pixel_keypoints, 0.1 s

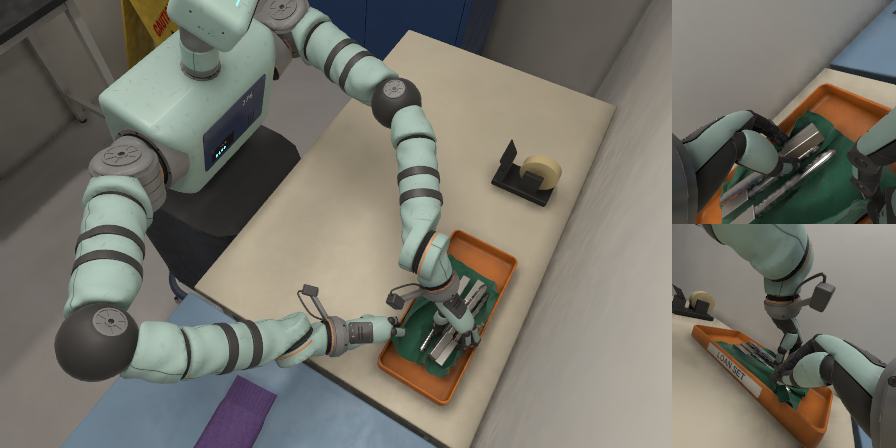R 105 177 863, 54 9 84, 84 -10 -53, 0, tips 9 41 104, 17 37 104, 1 43 108. L 200 203 875, -7 58 81, -82 -50 28, 30, tips 12 -27 105, 16 -69 106, 5 -70 105. Base. Camera 883, -1 -52 -85

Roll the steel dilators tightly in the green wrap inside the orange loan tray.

R524655500t505515494i499491496m503489494 L625624498597655499618675500t501498499i503497499m500500500 B500500500
